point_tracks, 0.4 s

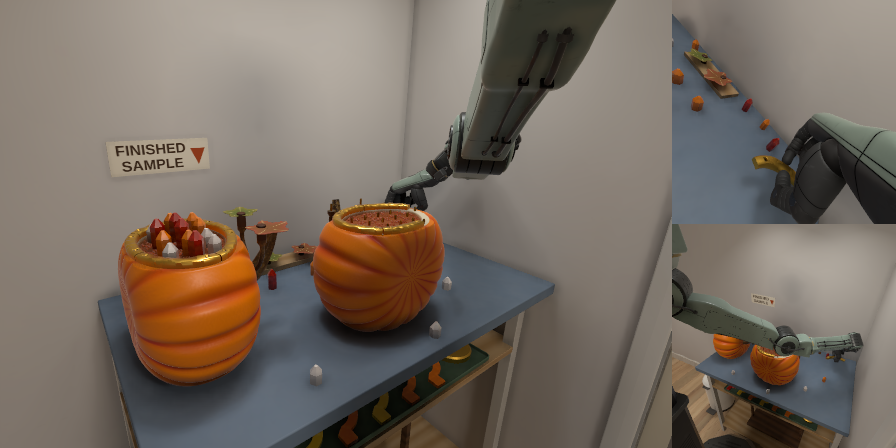R 191 -9 1095, -9 93 36, -82 -27 51, 3, tips 22 39 128, 24 69 130, 8 53 77, -14 51 67. Base. Camera 414, 2 -95 -31
0: (407.2, 179.9, 1.052)
1: (404.5, 221.0, 1.089)
2: (397.3, 218.9, 1.101)
3: (0.022, 0.039, 0.128)
4: (0.024, 0.069, 0.130)
5: (0.008, 0.053, 0.077)
6: (-0.014, 0.051, 0.067)
base: (0.000, 0.000, 0.000)

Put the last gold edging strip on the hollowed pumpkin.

0: (408.3, 165.2, 1.040)
1: (404.9, 207.2, 1.078)
2: (398.6, 205.4, 1.088)
3: (0.023, 0.046, 0.126)
4: (0.025, 0.063, 0.127)
